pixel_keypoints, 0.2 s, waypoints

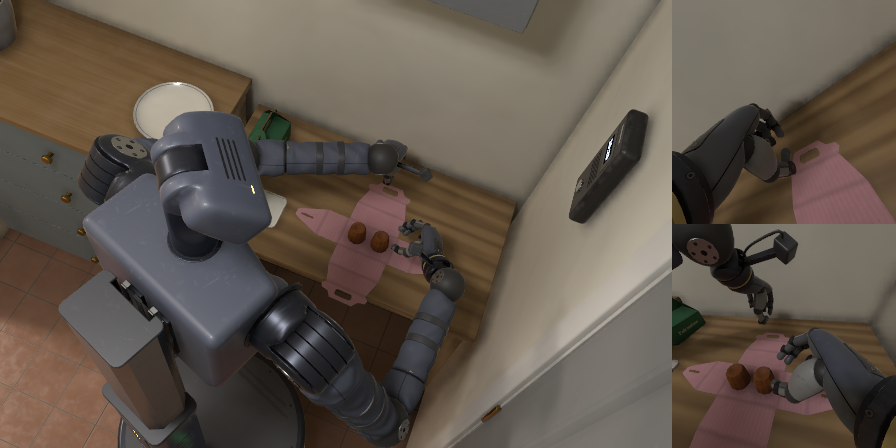R 153 35 1577, -62 0 79, 48 -79 38, 32, tips 15 23 124, 24 70 126, 6 71 126, -10 40 66, -22 39 59. L 140 -127 1685, -7 48 87, -37 80 -47, 9, tips 17 -30 107, 17 -65 108, 6 -43 74, -10 -40 66, -21 -39 60. Base. Camera 1448, 10 -49 -87

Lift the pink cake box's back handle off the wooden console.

R594526520551541517562512519t500500500i500500500m500500500r500500500l500500500 L562389515551438513556421515t500501500i500502500m500500500r499500499l500500500 B500500500
